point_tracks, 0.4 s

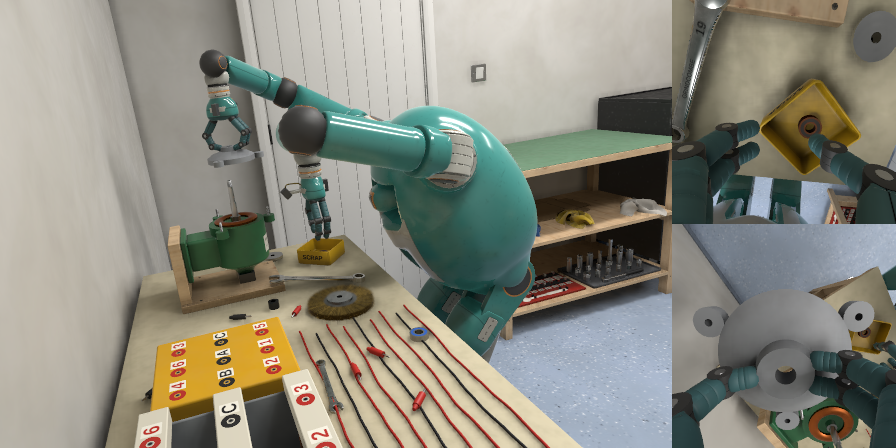R -301 -207 1381, 12 95 30, 97 -4 -24, 38, tips 0 -28 130, 12 28 131, -12 27 131. L -48 18 1288, 11 95 30, -36 -24 90, 45, tips 0 32 145, 12 -30 146, -12 -31 147. Base. Camera 1282, -12 -95 -29
0: (220.4, 106.2, 1.344)
1: (218.9, 150.3, 1.388)
2: (237.8, 148.8, 1.373)
3: (0.000, -0.028, 0.130)
4: (0.012, 0.028, 0.131)
5: (-0.012, 0.027, 0.131)
10: (311.0, 185.5, 1.252)
11: (313.0, 226.6, 1.317)
12: (321.0, 233.0, 1.258)
13: (0.000, 0.032, 0.145)
14: (0.012, -0.030, 0.146)
15: (-0.012, -0.031, 0.147)
base: (0.000, 0.000, 0.000)

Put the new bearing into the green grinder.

0: (220.4, 105.7, 1.343)
1: (221.3, 149.7, 1.385)
2: (235.4, 148.5, 1.374)
3: (0.000, -0.011, 0.120)
4: (0.012, 0.012, 0.125)
5: (-0.012, 0.013, 0.125)
10: (315.3, 198.2, 1.144)
11: (317.3, 242.3, 1.210)
12: (326.4, 250.1, 1.150)
14: (0.012, -0.031, 0.146)
